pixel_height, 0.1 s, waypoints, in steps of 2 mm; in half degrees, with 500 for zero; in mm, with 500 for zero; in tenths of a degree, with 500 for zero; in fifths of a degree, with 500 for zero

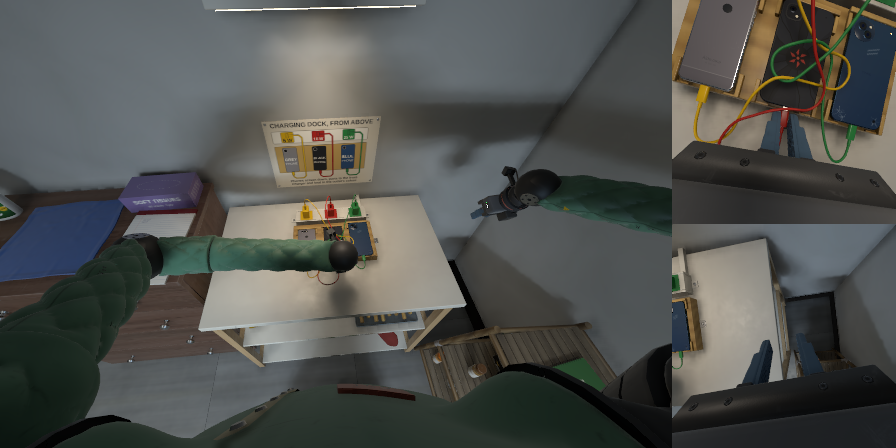R 466 584 524, -8 91 41, 98 0 18, 34. L 3 766 461, -7 89 46, 99 1 14, 11. Base. Head -6 50. Camera 1611, 0 77 64, 100 0 0

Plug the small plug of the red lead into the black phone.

R480213514500501500500 L336259422501504499491 B500500500 E501496
